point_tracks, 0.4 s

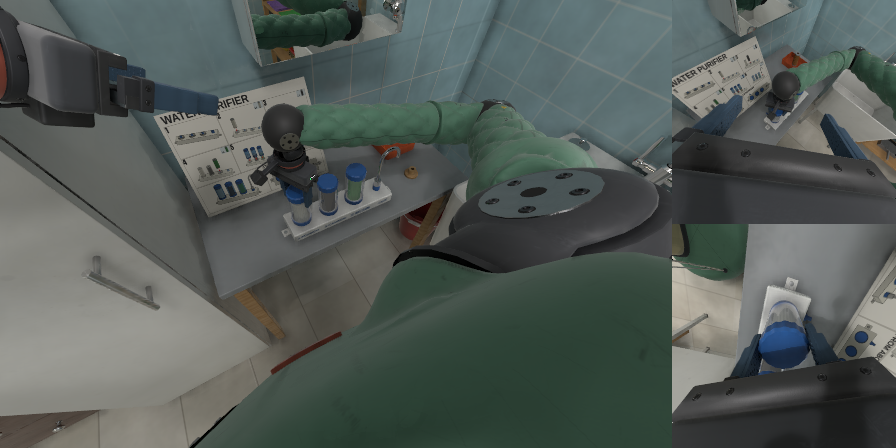R -100 -71 675, 0 55 83, -84 -45 29, 57. L -192 -154 294, 40 -26 88, 87 41 -27, 110. Camera 665, 0 -55 -83
0: (290.3, 161.6, 0.575)
1: (308.7, 202.2, 0.664)
2: (285.1, 189.8, 0.687)
10: (6.6, 54.7, 0.188)
11: (208.4, 104.3, 0.276)
12: (129.2, 73.2, 0.312)

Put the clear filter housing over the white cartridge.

0: (290.0, 161.6, 0.577)
1: (311.1, 203.0, 0.664)
2: (282.4, 189.1, 0.690)
10: (6.2, 55.1, 0.188)
11: (208.3, 104.5, 0.276)
12: (129.0, 73.2, 0.311)
